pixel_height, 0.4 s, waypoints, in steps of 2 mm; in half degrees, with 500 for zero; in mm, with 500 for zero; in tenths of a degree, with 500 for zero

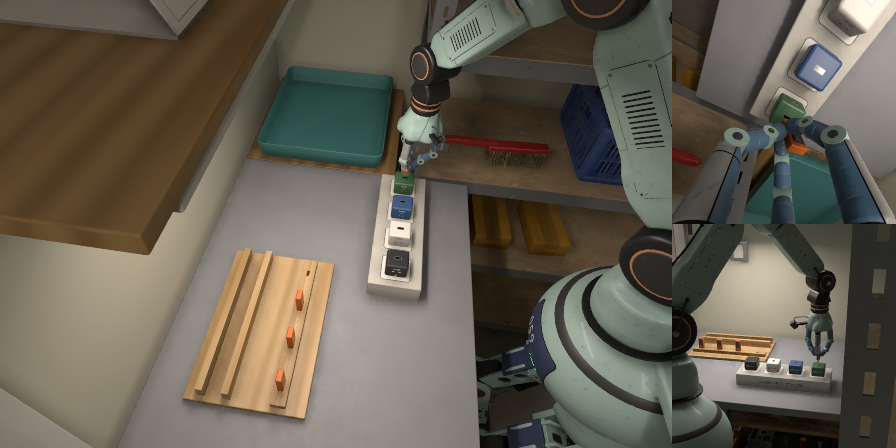R 186 668 757, -3 100 1, -99 -3 15, 2, tips 0 -5 143, 11 4 145, -10 2 145. Base. Camera 1597, 1 76 65, 100 -2 0

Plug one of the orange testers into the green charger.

R412163463502498514498t500507496i482494490m518493489 B500500500
